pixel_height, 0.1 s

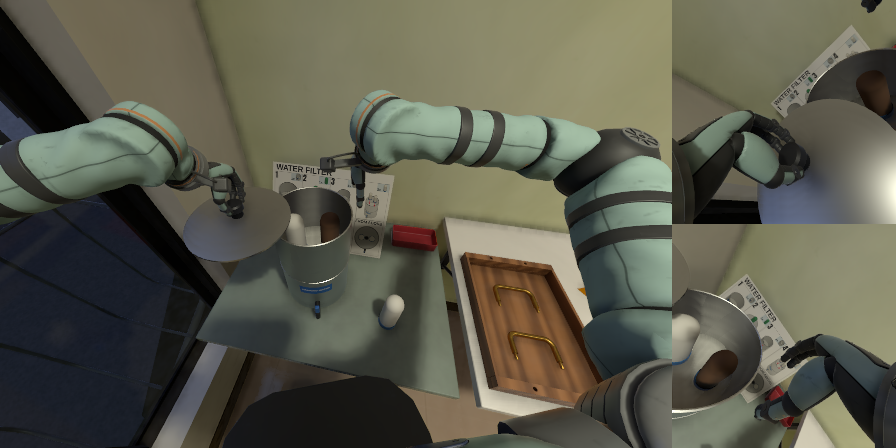R 50 304 383, 1 100 -1, -3 1 100, 63, tips 13 1 105, 18 77 105, 3 78 105. L -204 303 336, 0 100 1, -5 1 -100, 26, tips 12 -19 104, 22 -57 105, 3 -58 105. Base. Camera 728, 1 73 68, 100 -1 0

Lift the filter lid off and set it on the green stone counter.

R337187417501490501499t500500499m500501500 L205212422499507500485t505469488i495521492m501511496 B500500500
